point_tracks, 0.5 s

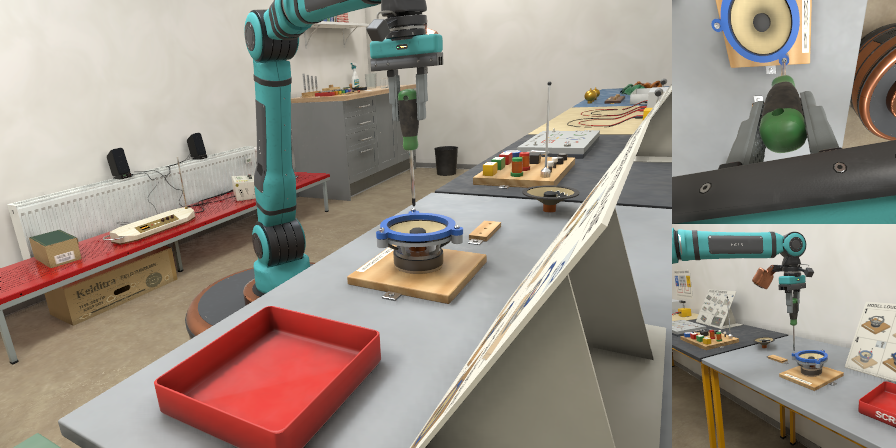R 124 -188 841, 9 95 30, -91 -4 41, 32. Camera 346, -8 -95 -30
0: (404.7, 37.1, 0.805)
1: (423.2, 111.3, 0.830)
2: (393.7, 112.9, 0.851)

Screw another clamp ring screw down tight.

0: (405.6, 43.5, 0.808)
1: (421.0, 117.4, 0.836)
2: (396.4, 118.6, 0.851)
